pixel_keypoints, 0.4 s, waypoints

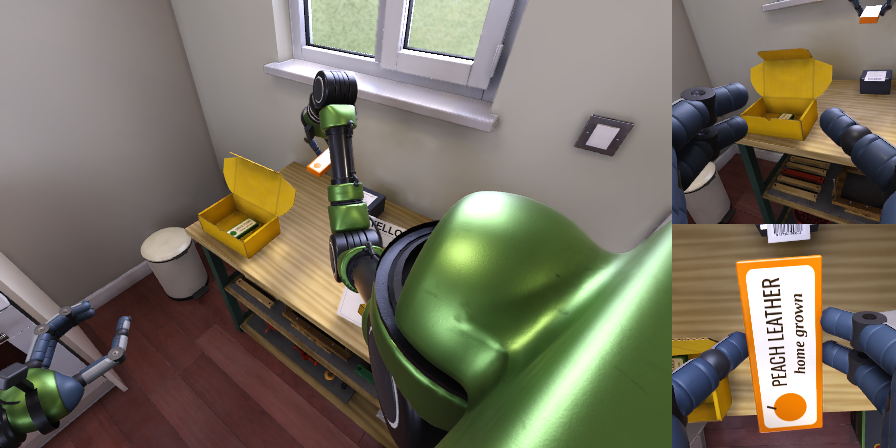R -23 -188 857, 16 53 83, 81 42 -42, 41, tips 0 -29 145, 12 30 146, -12 29 146. L -374 153 495, 17 -67 72, 95 30 5, 45, tips 0 32 146, 12 -30 147, -12 -30 147. Base. Head -52 42. Camera 781, 0 -74 -67

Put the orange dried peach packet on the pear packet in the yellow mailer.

R482346498484393495498402502t500508498i500491498m500494499 L202763499288651499245632498t500500500i500500500m500500500 B582506579
